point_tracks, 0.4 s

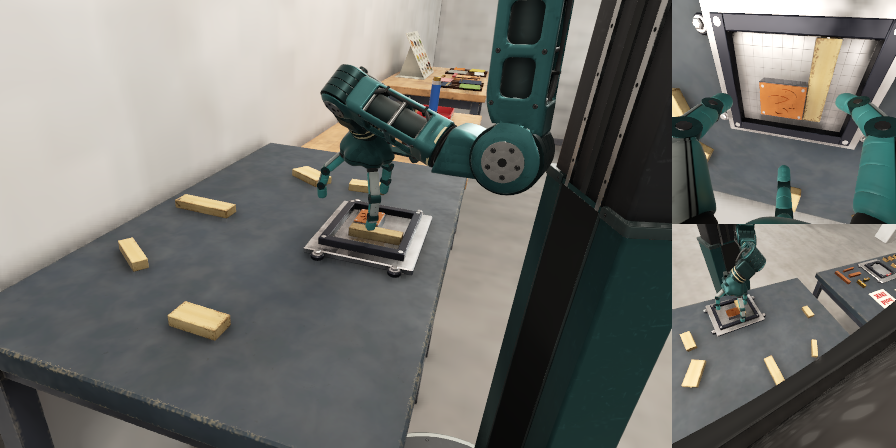R 45 -47 885, -10 79 60, -71 37 -60, 131, tips 0 -74 153, 64 37 152, -63 37 153. Camera 411, 5 -90 -44
0: (366.8, 143.5, 0.813)
1: (383.4, 186.6, 0.930)
2: (330.3, 212.7, 0.840)
3: (0.000, -0.074, 0.153)
4: (0.064, 0.037, 0.152)
5: (-0.063, 0.037, 0.153)

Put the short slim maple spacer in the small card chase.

0: (361.7, 142.1, 0.810)
1: (378.1, 186.0, 0.927)
2: (325.9, 211.9, 0.836)
3: (0.000, -0.073, 0.152)
4: (0.062, 0.036, 0.153)
5: (-0.063, 0.036, 0.153)
